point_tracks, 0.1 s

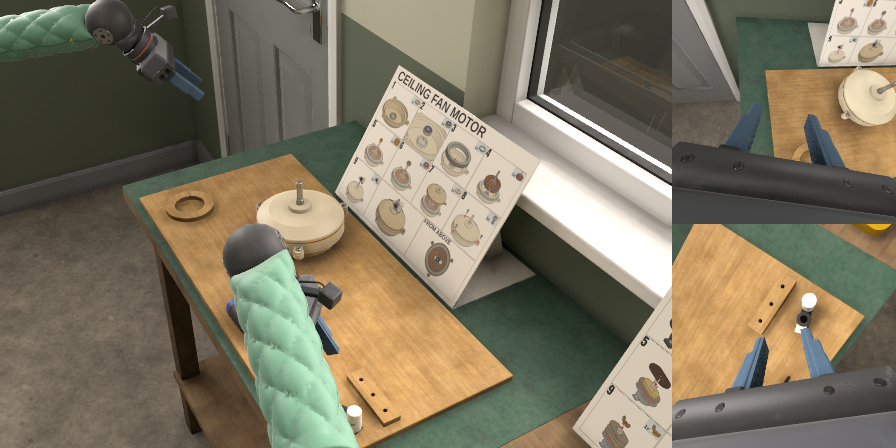R -15 199 1130, 44 75 49, -24 62 -75, 40. L -285 -278 1565, 68 49 54, 21 58 -79, 52. Base. Camera 936, 0 -80 -60
0: (286.2, 301.3, 1.072)
1: (329.9, 343.8, 1.153)
2: (319.8, 374.8, 1.108)
10: (146.5, 49.7, 1.500)
11: (195.9, 93.9, 1.537)
12: (193.3, 78.4, 1.593)
base: (0.000, 0.000, 0.000)

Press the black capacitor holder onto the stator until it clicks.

0: (294.7, 300.0, 1.069)
1: (338.5, 349.2, 1.141)
2: (322.0, 378.4, 1.097)
10: (146.6, 49.5, 1.499)
11: (196.0, 93.7, 1.536)
12: (193.4, 78.2, 1.593)
